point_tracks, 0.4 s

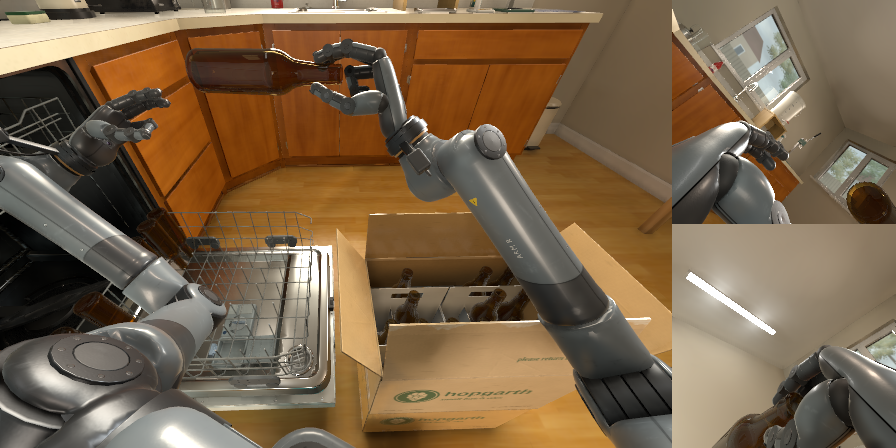R -18 -215 369, -97 -23 12, 20 -96 -20, 20, tips 18 26 123, 25 64 125, 6 62 124, -14 43 56. L -337 -197 467, 99 -13 -7, 8 86 -51, 84, tips 17 4 124, 28 -97 125, 6 -97 125, -13 -40 67. Base. Head 24 42. Camera 993, 0 -74 -67
0: (405.8, 86.7, 0.355)
1: (319.7, 88.0, 0.373)
2: (324.9, 57.9, 0.365)
3: (0.018, 0.026, 0.123)
4: (0.025, 0.064, 0.125)
5: (0.006, 0.062, 0.124)
6: (-0.014, 0.043, 0.056)
10: (88.1, 125.1, 0.475)
11: (140.6, 134.1, 0.440)
12: (157.1, 97.3, 0.493)
13: (0.017, 0.004, 0.124)
14: (0.028, -0.097, 0.125)
15: (0.006, -0.097, 0.125)
16: (-0.013, -0.040, 0.067)
base: (0.000, 0.000, 0.000)
head: (0.420, 0.732)

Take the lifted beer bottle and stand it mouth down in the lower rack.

0: (405.8, 86.9, 0.355)
1: (320.5, 82.4, 0.371)
2: (324.0, 63.2, 0.366)
3: (0.021, 0.057, 0.112)
4: (0.023, 0.044, 0.117)
5: (0.006, 0.048, 0.118)
6: (-0.013, 0.043, 0.056)
10: (108.6, 86.9, 0.451)
11: (143.3, 98.9, 0.392)
12: (163.5, 46.5, 0.420)
16: (-0.013, -0.040, 0.066)
head: (0.417, 0.735)
